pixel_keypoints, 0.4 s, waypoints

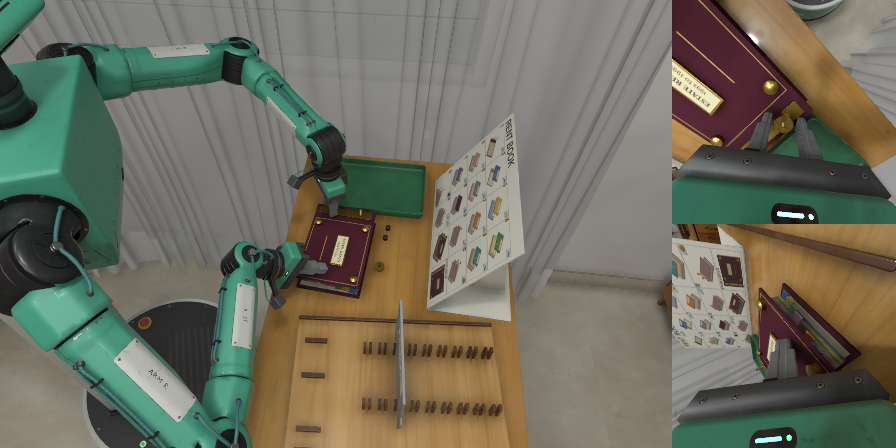R -35 104 1135, 78 11 62, -51 69 52, 0. L -15 -47 1247, 4 63 78, -39 -71 59, 33. Base. Camera 1014, -3 -63 -78

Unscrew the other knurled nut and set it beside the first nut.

R441560500486560501482568501 L491422500494467493492476507 B500500500
